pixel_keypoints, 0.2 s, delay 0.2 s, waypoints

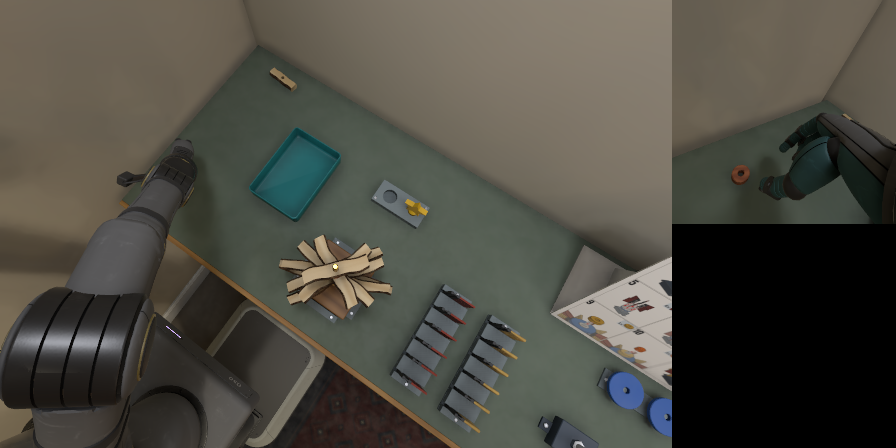R -354 -139 700, -42 14 90, 15 -96 23, 24, tips 12 14 105, 13 65 105, 5 37 62. Base. Camera 729, 0 -23 -97

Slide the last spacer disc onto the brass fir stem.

R339382524340421522344400519t500500500i500500500m500500500 B499499500
